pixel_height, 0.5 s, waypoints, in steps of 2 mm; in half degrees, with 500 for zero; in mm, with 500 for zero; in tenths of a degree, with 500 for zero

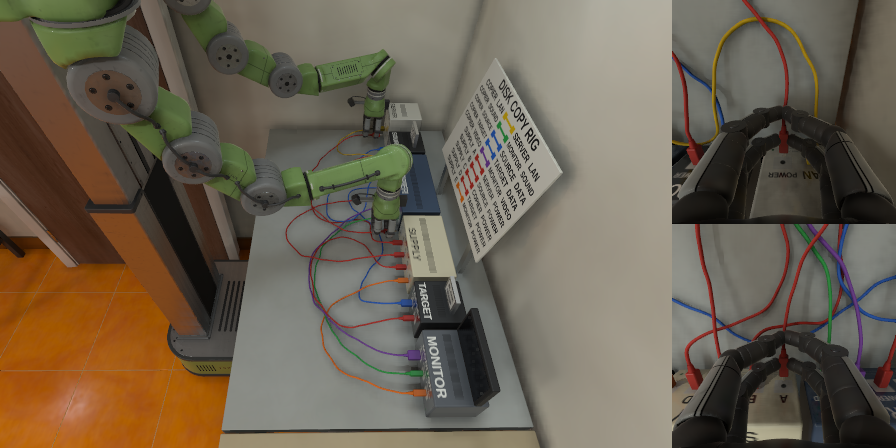R 147 829 661, 0 100 0, -3 0 100, 0, tips 18 -3 145, 18 5 146, -18 10 146, -18 -11 146. L 142 828 1101, -3 100 0, 1 0 100, 0, tips 19 3 146, 18 -6 147, -18 -10 146, -18 11 146. Base. Camera 1677, 2 77 63, 100 -2 0

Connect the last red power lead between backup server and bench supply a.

R381229424500500500500t500531478i500457463m500455465r500548463 L369132424t500467475i500548458m500546463r500454464 B500500500
